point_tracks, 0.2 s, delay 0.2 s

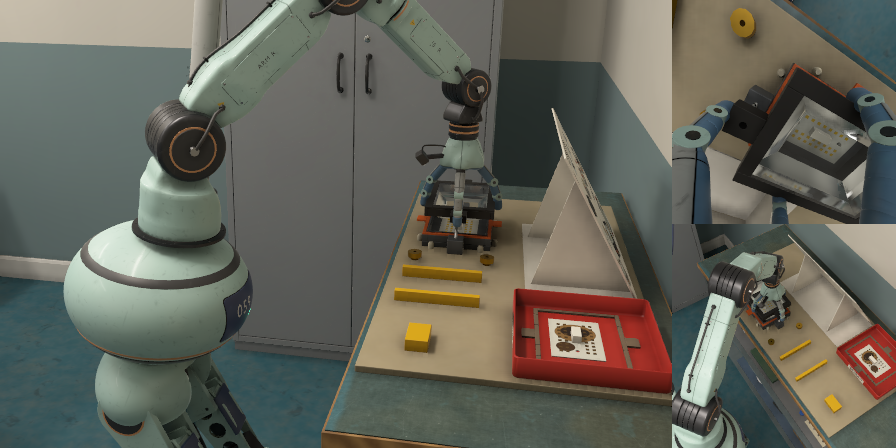R 254 -32 1666, 0 94 33, 20 -32 93, 137, tips 0 -65 150, 74 34 145, -76 36 143. Base. Camera 617, 1 -94 -33
0: (461.7, 150.4, 1.627)
1: (456.1, 219.4, 1.593)
2: (460.6, 196.1, 1.739)
3: (0.000, -0.065, 0.150)
4: (0.074, 0.034, 0.145)
5: (-0.076, 0.036, 0.143)
base: (0.000, 0.000, 0.000)

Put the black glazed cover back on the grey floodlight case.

0: (461.3, 151.3, 1.625)
1: (455.9, 219.4, 1.601)
2: (460.1, 197.4, 1.732)
3: (0.000, -0.044, 0.151)
4: (0.003, 0.018, 0.142)
5: (-0.007, 0.021, 0.143)
